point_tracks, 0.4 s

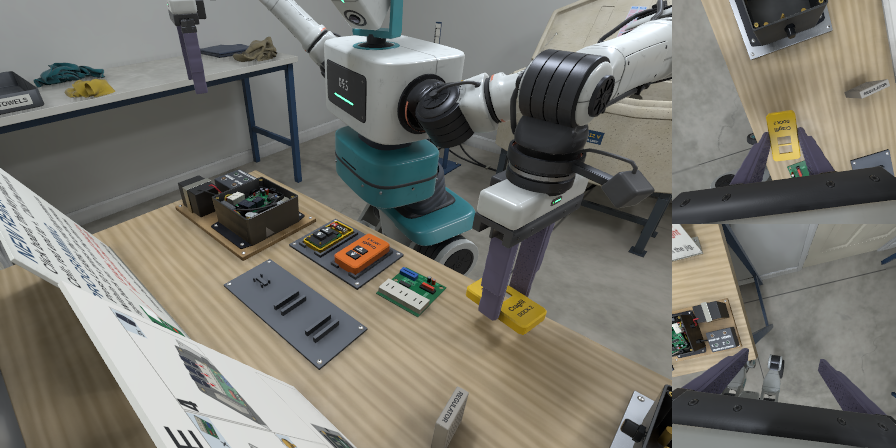R -314 -324 898, 2 83 55, -40 -50 77, 128. L 214 93 505, 3 84 55, -82 33 -46, 49. Base. Camera 1319, -2 -83 -55
0: (183.1, 20.0, 0.832)
1: (200.1, 87.0, 0.841)
2: (191.6, 72.6, 0.955)
10: (526.5, 216.0, 0.439)
11: (486.5, 307.8, 0.489)
12: (520.7, 285.1, 0.521)
base: (0.000, 0.000, 0.000)

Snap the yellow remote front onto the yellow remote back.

0: (183.0, 19.9, 0.832)
1: (200.0, 86.9, 0.841)
2: (191.6, 72.6, 0.955)
10: (441.3, 178.8, 0.500)
11: (428.0, 269.1, 0.539)
12: (434.2, 241.4, 0.592)
